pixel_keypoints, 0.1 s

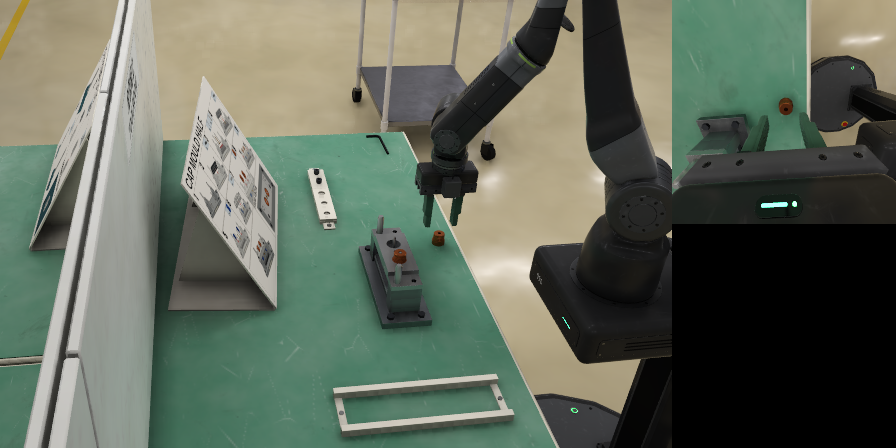R 208 -10 1549, -4 83 56, 99 -5 16, 44. Base. Camera 917, 4 -83 -56

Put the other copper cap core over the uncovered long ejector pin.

R611419507588497507619494507 B500500500
